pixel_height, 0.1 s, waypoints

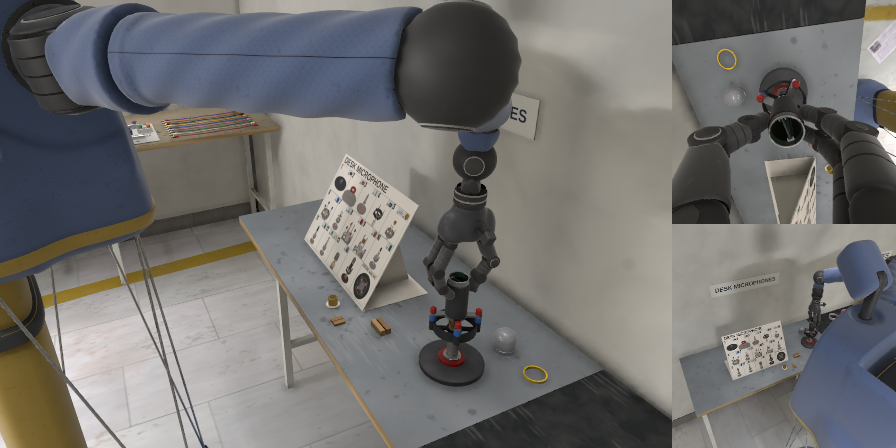R 233 591 890, -2 100 -1, -97 -2 -24, 35, tips 0 -29 176, 15 28 178, -15 30 178. Base. Camera 797, -1 45 89, 100 3 0

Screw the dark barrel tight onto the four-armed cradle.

R459283206499569500486t500513497i500492498m500490498 B500501500
